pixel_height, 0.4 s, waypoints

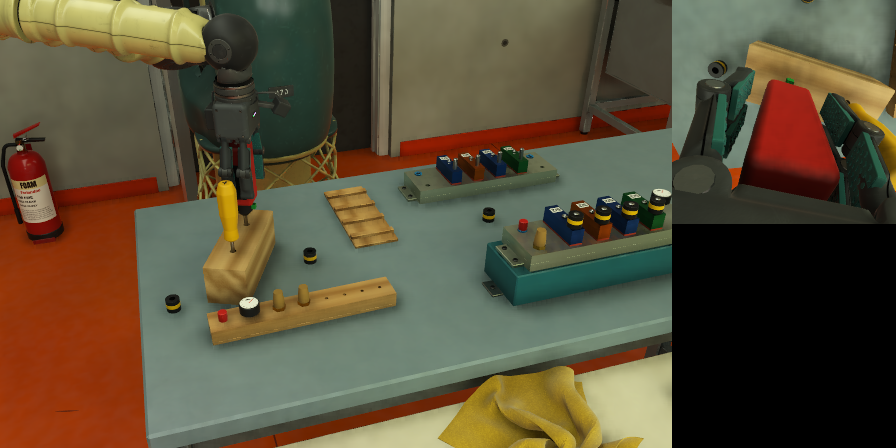R -167 517 1000, 0 100 1, -15 1 -99, 60. Base. Camera 677, -1 52 85, 100 2 0

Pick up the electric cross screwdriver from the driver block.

R243179158500501500460 B500500500
